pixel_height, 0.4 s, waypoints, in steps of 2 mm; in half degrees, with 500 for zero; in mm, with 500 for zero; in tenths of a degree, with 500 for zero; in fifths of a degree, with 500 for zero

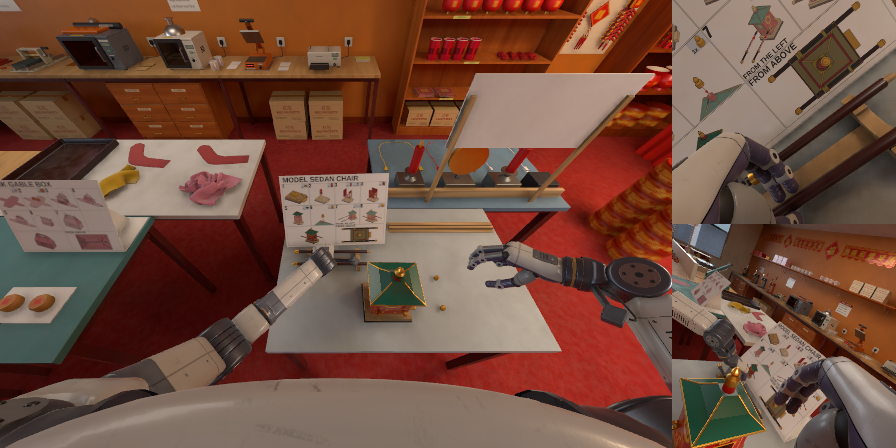R 352 494 243, -47 88 10, -65 -42 64, 44, tips 14 18 124, 24 76 125, 6 76 125, -10 40 66, -22 39 59. L -28 784 433, 0 100 0, 0 0 -100, 15, tips 15 -32 125, 24 -62 125, 6 -62 125, -10 -40 66, -22 -39 59. Base. Head 0 51. Camera 1612, 0 78 63, 100 0 0

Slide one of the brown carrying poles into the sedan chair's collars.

R481273559500500500501t500500500i500501500m500500500r500500499l500500499 L328262414500500500485t500498499i500507500m500506500r500500500l500500500 B500500500
